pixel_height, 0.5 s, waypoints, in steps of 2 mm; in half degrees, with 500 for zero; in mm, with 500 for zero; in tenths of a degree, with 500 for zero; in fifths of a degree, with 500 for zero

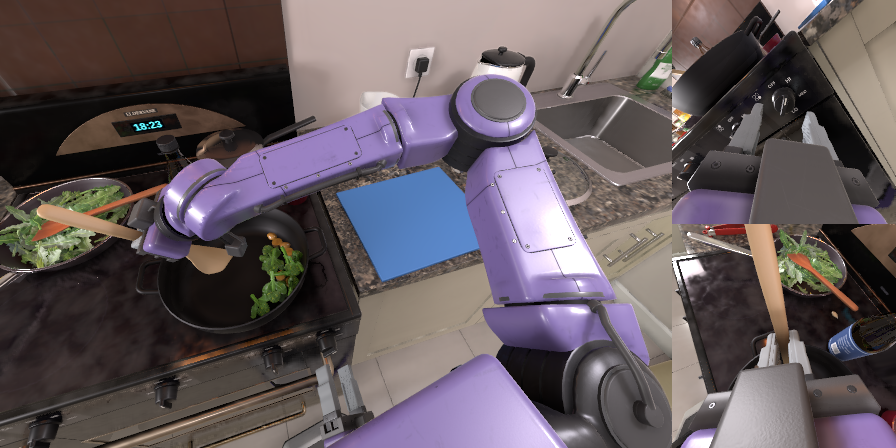R -304 365 278, -76 61 21, 4 -27 96, 16. L -2 598 131, -28 0 96, 62 77 18, 56. Base. Head -26 50. Camera 1446, 0 77 64, 100 0 0

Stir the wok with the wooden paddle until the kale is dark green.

R192216522498516492484 L334372424500500500500 B500500500 E500500
